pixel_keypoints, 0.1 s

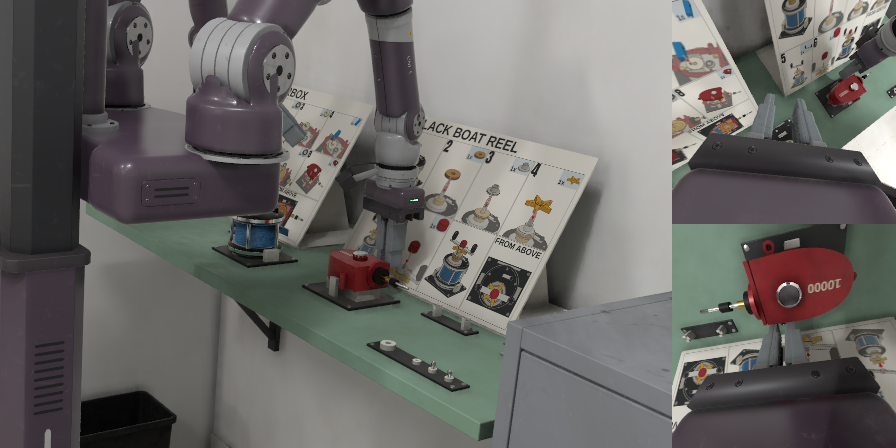R 85 55 1668, -6 96 27, -59 -25 76, 10. L -71 -155 1828, 65 75 14, -6 23 -97, 28. Base. Camera 511, 8 -97 -24

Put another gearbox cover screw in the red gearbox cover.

R557437499 B500500500
